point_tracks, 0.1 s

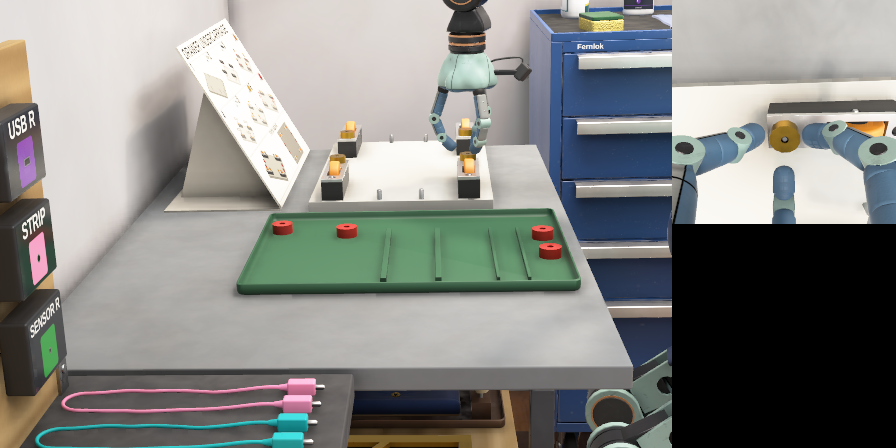R 216 -134 1841, 4 96 28, -60 25 -76, 34, tips 0 -25 146, 21 12 146, -22 13 146. Base. Camera 1238, -4 -96 -28
0: (466.0, 68.5, 1.807)
1: (474.6, 138.2, 1.861)
2: (457.6, 144.5, 1.821)
3: (0.000, -0.025, 0.146)
4: (0.021, 0.012, 0.146)
5: (-0.022, 0.013, 0.146)
base: (0.000, 0.000, 0.000)

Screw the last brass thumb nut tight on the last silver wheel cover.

0: (465.0, 68.7, 1.806)
1: (466.5, 137.8, 1.866)
2: (464.8, 145.2, 1.815)
